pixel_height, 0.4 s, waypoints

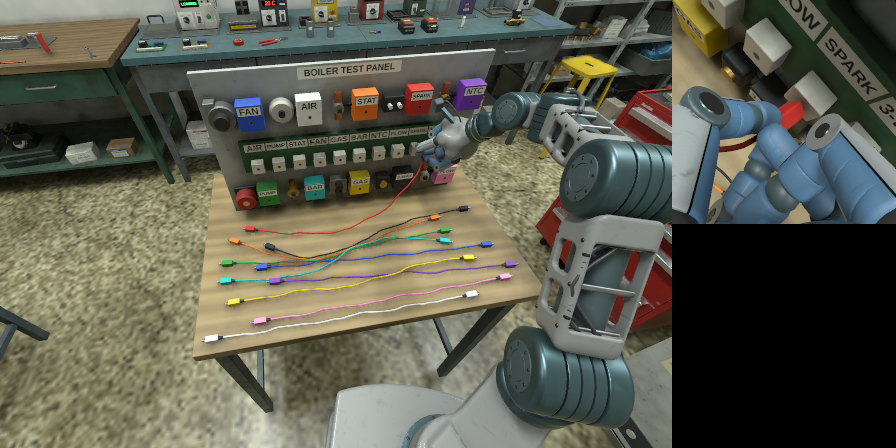R 240 499 684, -42 74 52, 90 25 37, 0, tips 0 -17 155, -23 0 98, 0 -11 137, -9 0 152. Base. Head 9 50. Camera 698, 0 76 65, 100 0 0

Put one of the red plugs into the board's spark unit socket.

R419149192503501500500t500527482i500500500m500499501r506500502 B500500500
